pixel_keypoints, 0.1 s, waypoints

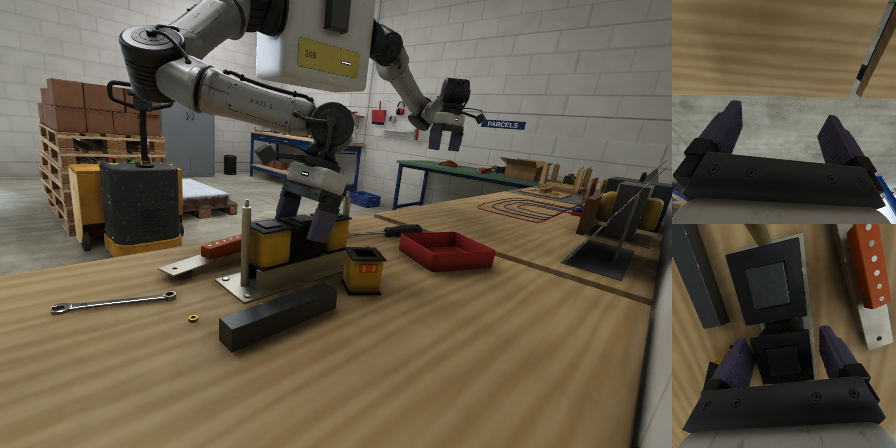R -60 5 573, -31 95 4, -71 -26 66, 80. L 358 -255 1109, -10 96 27, -81 8 -58, 94. Base. Camera 252, 10 -96 -27

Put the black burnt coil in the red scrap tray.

R485401499476510523454496477 L614327500 B500500500
